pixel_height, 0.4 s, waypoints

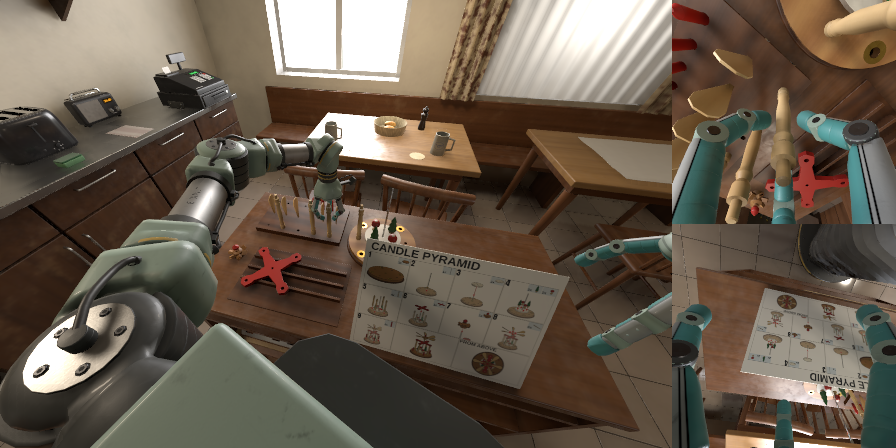R 375 276 124, 0 100 0, -84 0 54, 142, tips 0 -82 147, 71 41 147, -71 41 147. L -27 531 592, 0 100 -1, 83 0 -56, 30, tips 0 23 146, 20 -11 147, -20 -12 147. Base. Head 33 44. Camera 667, 0 70 72, 100 0 0

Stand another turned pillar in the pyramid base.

R635311391 L328214134500500500483t500489500i490506500m510506500 B500500500
